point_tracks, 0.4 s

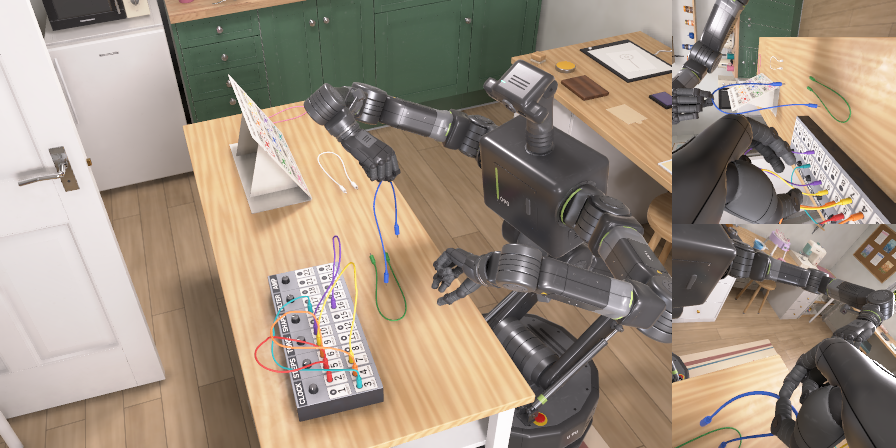R 108 -95 1482, 21 79 57, 80 20 -57, 0, tips 17 39 107, 19 51 108, 7 45 63, -10 43 56, -22 42 51. L 212 137 1304, -59 62 52, -1 63 -77, 24, tips 15 -27 124, 24 -67 125, 6 -67 125, -9 -40 66, -21 -39 60. Base. Camera 1213, -6 -77 -63
0: (373.0, 135.5, 1.414)
1: (378.9, 180.7, 1.488)
2: (386.3, 182.1, 1.476)
3: (0.017, 0.039, 0.107)
4: (0.019, 0.051, 0.108)
5: (0.007, 0.045, 0.063)
6: (-0.010, 0.043, 0.056)
7: (-0.022, 0.042, 0.051)
10: (483.2, 255.9, 1.242)
11: (442.0, 299.5, 1.286)
12: (439.4, 283.7, 1.321)
13: (0.015, -0.027, 0.124)
14: (0.024, -0.067, 0.125)
15: (0.006, -0.067, 0.125)
16: (-0.009, -0.040, 0.066)
17: (-0.021, -0.039, 0.060)
base: (0.000, 0.000, 0.000)

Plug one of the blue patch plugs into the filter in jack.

0: (372.2, 135.1, 1.416)
1: (377.8, 180.3, 1.490)
2: (383.4, 183.1, 1.476)
3: (0.021, 0.061, 0.092)
4: (0.024, 0.032, 0.092)
6: (-0.011, 0.042, 0.056)
7: (-0.021, 0.042, 0.051)
10: (483.1, 256.2, 1.242)
11: (441.9, 299.7, 1.287)
12: (439.4, 283.9, 1.321)
13: (0.015, -0.026, 0.124)
14: (0.024, -0.066, 0.125)
15: (0.006, -0.066, 0.125)
